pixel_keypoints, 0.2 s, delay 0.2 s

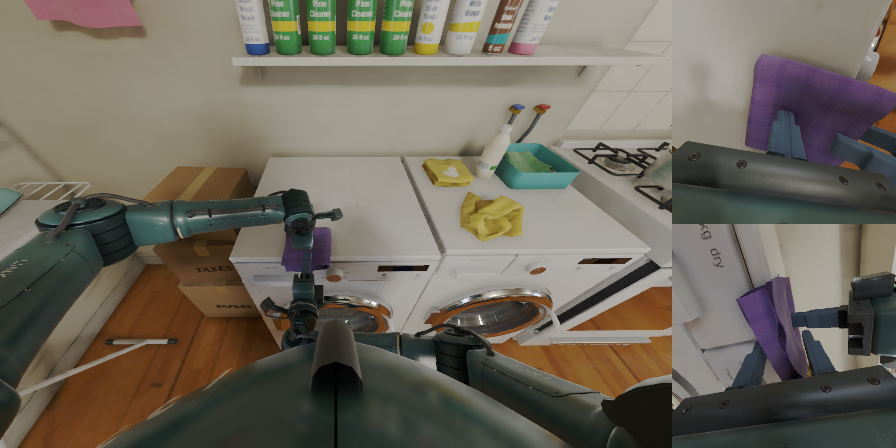R -76 108 618, 0 -68 73, 1 -73 -68, 46. L -80 44 651, 0 37 93, 0 93 -37, 0. Base. Head 0 45. Camera 1359, 0 -71 -71

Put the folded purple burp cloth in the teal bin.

R467613490473560481471544503 L466498501 B500500500
